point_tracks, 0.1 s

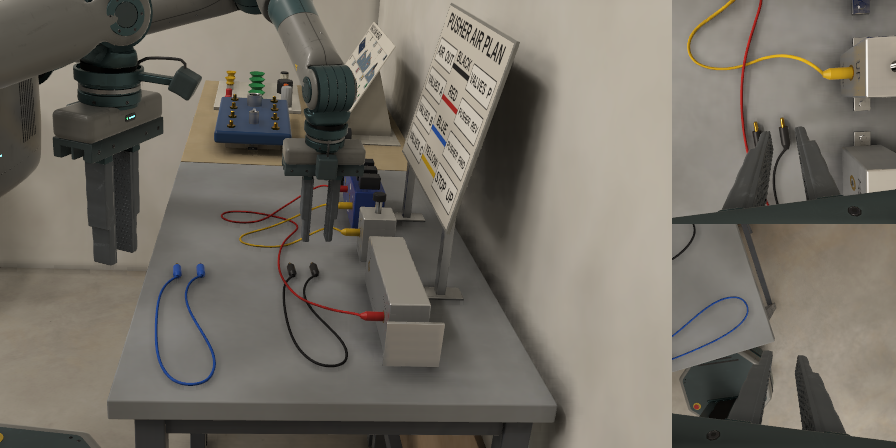R -246 24 883, -7 92 38, -35 33 -87, 28. L -33 15 1351, -9 87 49, 98 0 19, 28. Base. Camera 604, 7 -92 -38
0: (111.0, 141.6, 0.837)
1: (127.4, 237.5, 0.904)
2: (101.9, 252.7, 0.862)
10: (321.4, 168.1, 1.292)
11: (329.5, 231.4, 1.355)
12: (302.0, 231.6, 1.347)
base: (0.000, 0.000, 0.000)

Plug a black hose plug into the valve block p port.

0: (111.0, 141.7, 0.837)
1: (127.5, 237.5, 0.904)
2: (101.9, 252.7, 0.862)
10: (321.2, 173.3, 1.293)
11: (329.2, 236.2, 1.356)
12: (301.8, 236.4, 1.347)
